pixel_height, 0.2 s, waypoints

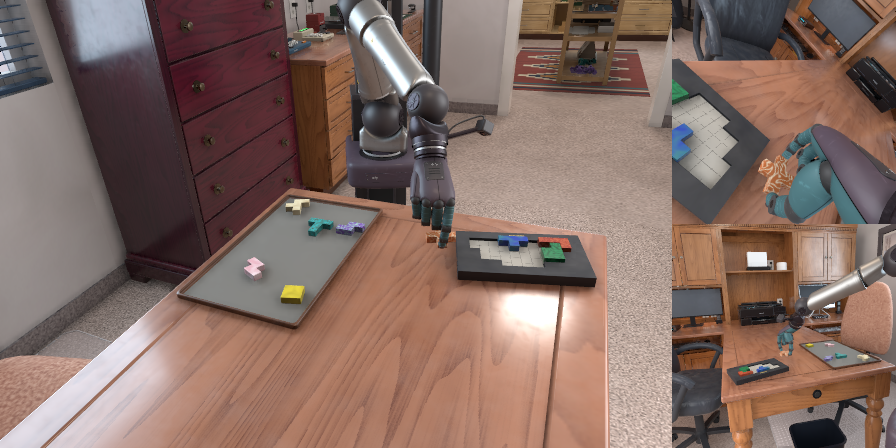R 164 484 790, 0 100 0, -4 0 -100, 32, tips 15 14 124, 15 77 125, 6 45 63, -10 42 56, -22 41 51. Camera 550, -3 50 87, 100 6 0

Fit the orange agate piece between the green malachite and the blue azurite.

R499228065500509500485t501514498i501486498m500500500r500500500l501499501
